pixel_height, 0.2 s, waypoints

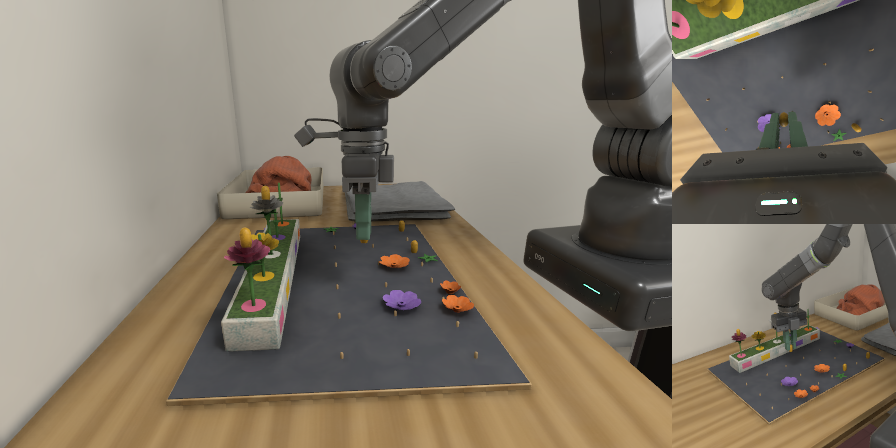R 38 192 528, 1 100 0, 17 0 99, 13. Camera 309, -1 33 95, 100 3 0

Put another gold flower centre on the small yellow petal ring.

R331221133500493501496
